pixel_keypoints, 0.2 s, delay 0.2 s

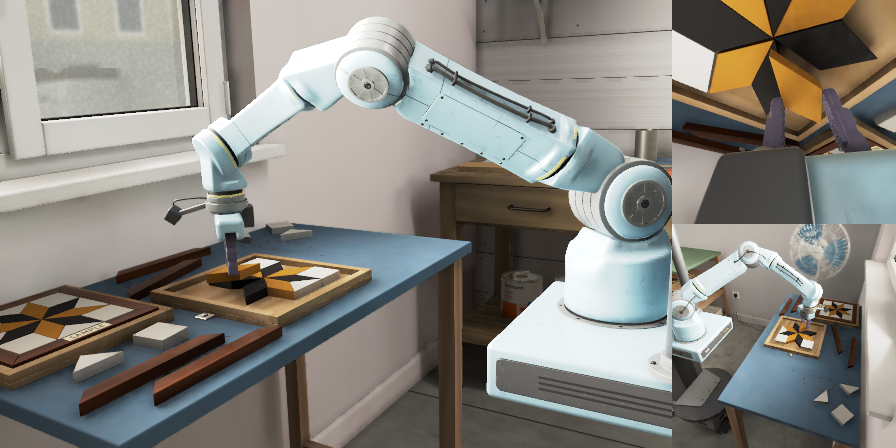R -180 63 1167, 4 98 22, 21 20 -96, 38. Camera 1146, -4 -98 -22

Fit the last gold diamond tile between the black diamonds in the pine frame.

R388455496392551494394563498
